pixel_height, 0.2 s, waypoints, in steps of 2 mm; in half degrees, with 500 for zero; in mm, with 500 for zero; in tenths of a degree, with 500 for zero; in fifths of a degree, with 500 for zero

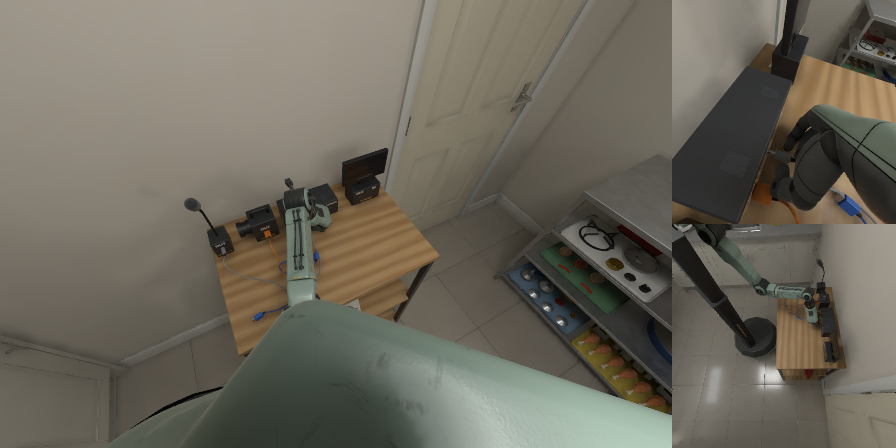R -103 798 602, -42 89 17, 87 34 35, 11, tips 22 35 129, 24 78 131, 8 52 90, -14 48 79. Base. Head -71 53. Camera 1694, 0 80 60, 100 0 0

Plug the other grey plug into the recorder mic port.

R307223448500500500497t501502499i500498499m500500500r500500500 B500500500
